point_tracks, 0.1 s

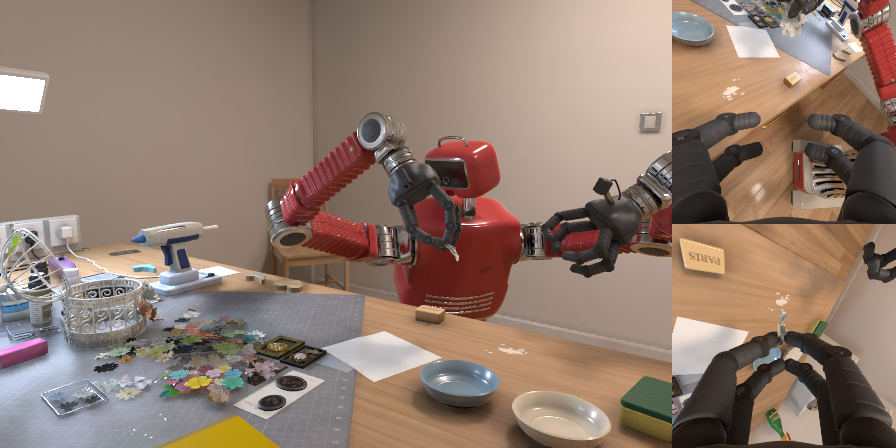R 187 27 837, 42 84 -35, 80 -53 -30, 3, tips 18 -11 147, 18 8 146, -18 7 147, -18 -5 147. L 401 57 882, -79 59 20, -14 -48 86, 46, tips 18 31 130, 18 -31 131, -18 -31 130, -18 31 130. Camera 331, 0 -99 -16
0: (410.3, 182.2, 0.878)
1: (437.7, 242.1, 0.840)
2: (449.5, 235.0, 0.833)
3: (0.018, -0.011, 0.147)
4: (0.018, 0.008, 0.146)
5: (-0.018, 0.007, 0.147)
6: (-0.018, -0.005, 0.147)
10: (615.4, 215.6, 0.858)
11: (546.5, 245.1, 0.911)
12: (565.9, 264.8, 0.854)
13: (0.018, 0.031, 0.130)
14: (0.018, -0.031, 0.131)
15: (-0.018, -0.031, 0.130)
16: (-0.018, 0.031, 0.130)

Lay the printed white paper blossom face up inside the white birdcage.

0: (384.4, 180.5, 0.883)
1: (405.3, 241.2, 0.842)
2: (415.2, 235.9, 0.834)
3: (0.018, -0.007, 0.144)
4: (0.018, 0.002, 0.144)
5: (-0.018, 0.000, 0.143)
6: (-0.018, 0.001, 0.143)
10: (616.7, 216.5, 0.858)
11: (547.6, 245.9, 0.911)
12: (567.0, 265.8, 0.854)
14: (0.018, -0.032, 0.131)
